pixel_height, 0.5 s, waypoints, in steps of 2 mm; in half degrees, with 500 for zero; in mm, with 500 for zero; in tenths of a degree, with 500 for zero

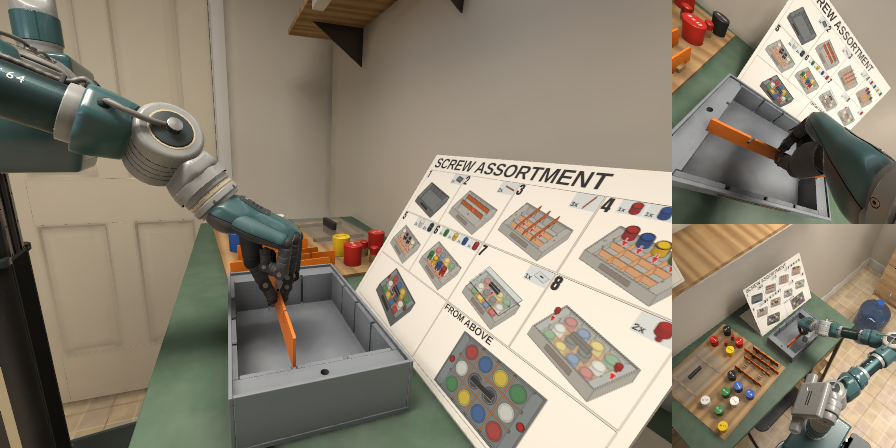R -73 195 389, 9 99 -4, 98 -8 17, 0, tips 15 41 124, 17 54 126, 6 45 62, -10 43 56, -22 42 51. Base. Camera 1162, 1 25 97, 100 -3 0

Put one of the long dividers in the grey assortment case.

R276299479503499501500t503509497i501491497m500500500r500500500l500500500 B500500500
